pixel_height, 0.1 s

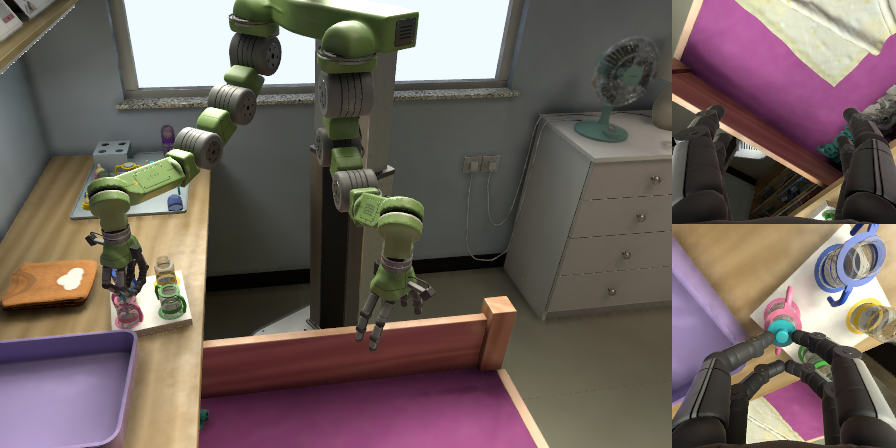R -471 851 1013, 0 100 0, 33 0 94, 17, tips 18 -17 146, 18 16 146, -18 7 142, -18 -6 143. L 135 783 844, 0 100 0, -69 0 -72, 126, tips 18 74 147, 18 -74 147, -18 -74 147, -18 74 147. Base. Camera 977, 2 54 84, 100 -3 0

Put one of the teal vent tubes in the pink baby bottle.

R129290119500500500485t500509497i500487495m500497499r500503499 L389321194 B500500500
